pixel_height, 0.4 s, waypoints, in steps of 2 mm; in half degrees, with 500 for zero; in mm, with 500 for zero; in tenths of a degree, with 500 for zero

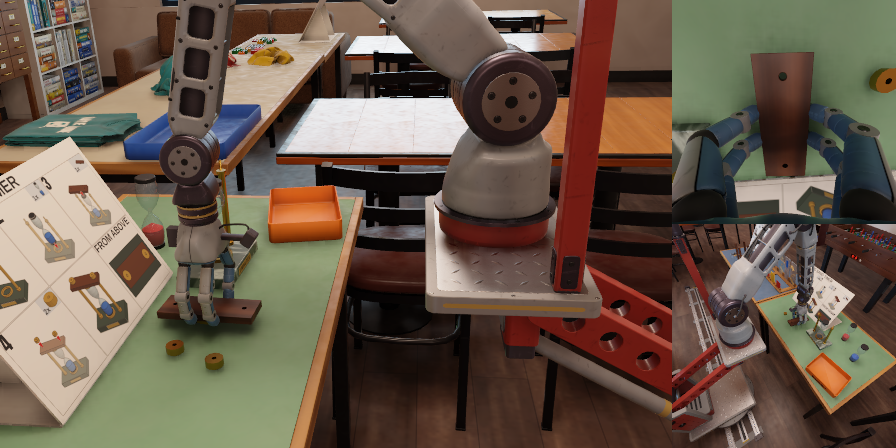R -218 526 923, 1 100 0, -18 0 -98, 50, tips 19 -33 146, 18 34 146, -18 33 146, -18 -33 146. Base. Camera 1337, -1 39 92, 100 3 0

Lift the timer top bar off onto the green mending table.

R210312399500500500485t500513497i500481495m500479495r500520495 B500500500
